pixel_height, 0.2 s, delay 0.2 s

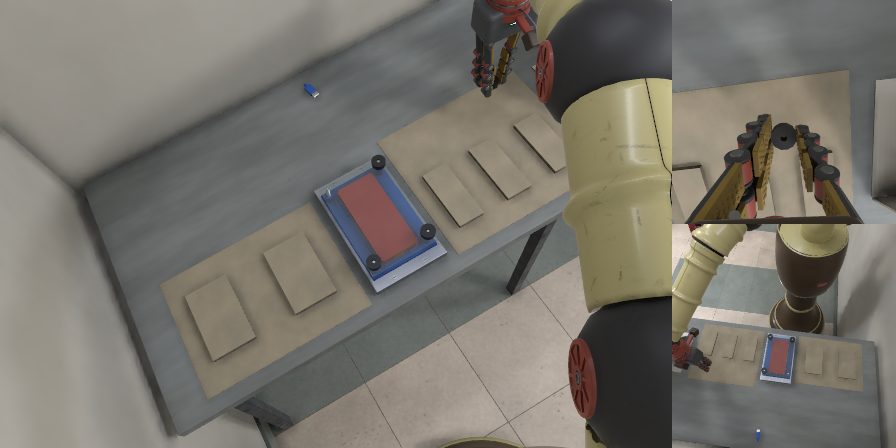R 177 809 657, 0 100 -1, 92 1 40, 24. Base. Camera 900, -12 90 43, 99 13 0

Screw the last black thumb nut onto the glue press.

R487079091501494500490 B500500500
